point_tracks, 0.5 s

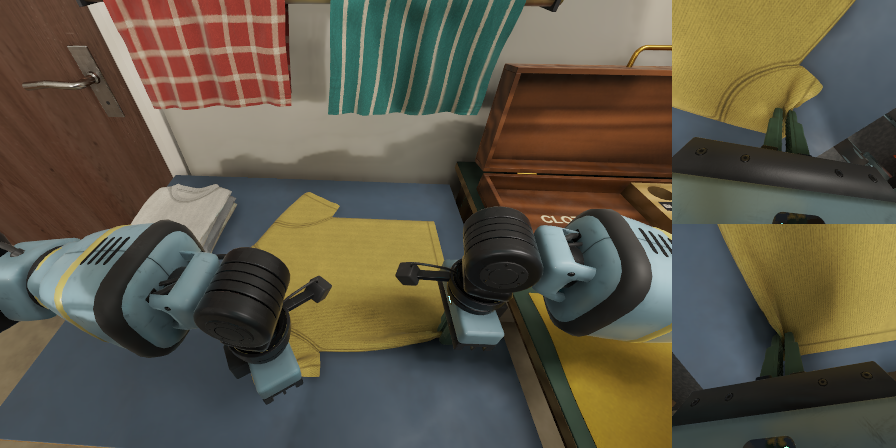R 176 175 455, 1 71 71, 4 -71 71, 5. L -85 214 417, 0 70 71, 48 63 -61, 7. Base. Head 3 46. Camera 1242, 0 -70 -72
0: (470.6, 292.2, 0.370)
1: (447.6, 340.3, 0.446)
2: (443.9, 325.0, 0.464)
10: (261.9, 334.9, 0.331)
11: (280.1, 378.2, 0.408)
12: (273.7, 360.9, 0.425)
base: (0.000, 0.000, 0.000)
head: (0.051, 0.797)

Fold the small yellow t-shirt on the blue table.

0: (469.8, 291.4, 0.374)
1: (447.3, 339.9, 0.450)
2: (443.5, 323.8, 0.469)
10: (262.1, 333.6, 0.334)
11: (280.1, 377.1, 0.411)
12: (273.5, 359.4, 0.428)
